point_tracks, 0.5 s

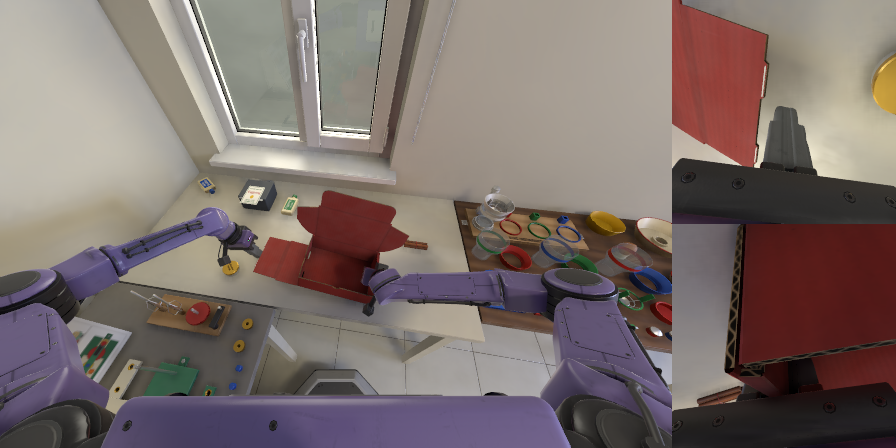R 125 169 755, -1 8 100, -97 -26 1, 13. L -274 103 784, 33 53 78, -93 3 37, 0. Base. Head 0 52. Camera 726, 0 -62 -78
0: (379.5, 279.5, 0.635)
1: (376.8, 274.6, 0.755)
2: (367.3, 272.0, 0.755)
10: (233.5, 235.7, 0.691)
11: (254.6, 252.4, 0.788)
12: (259.2, 252.5, 0.781)
base: (0.000, 0.000, 0.000)
head: (-0.001, 0.900)

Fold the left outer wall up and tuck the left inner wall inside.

0: (372.4, 277.6, 0.637)
1: (374.0, 273.6, 0.754)
2: (366.9, 272.2, 0.757)
10: (237.0, 235.0, 0.675)
11: (260.5, 251.0, 0.772)
12: (265.0, 250.9, 0.763)
head: (0.000, 0.900)
